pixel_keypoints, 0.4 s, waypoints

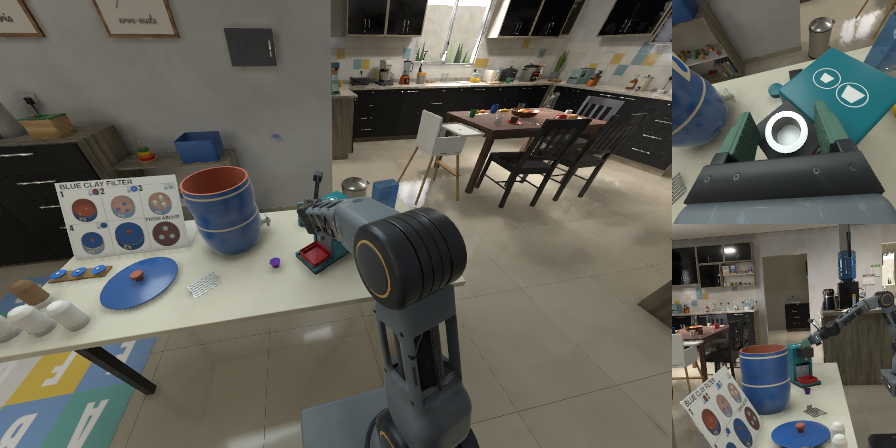R -74 -59 749, -10 -21 97, 99 -7 9, 68. Base. Camera 666, 0 -79 -62

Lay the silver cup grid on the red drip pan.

R466465450461459460475458455
